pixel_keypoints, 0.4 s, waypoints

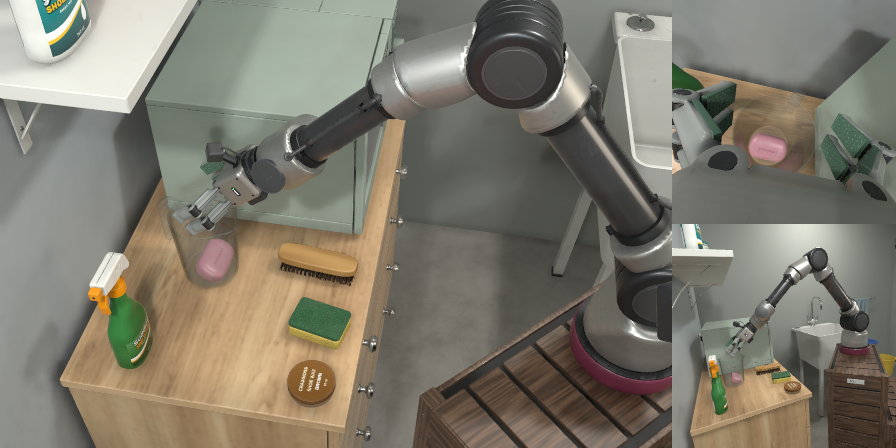R -236 -43 1310, -75 31 58, 25 -69 68, 112. Camera 1092, 0 -69 -72

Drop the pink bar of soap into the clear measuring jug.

R411421496349496498376422495
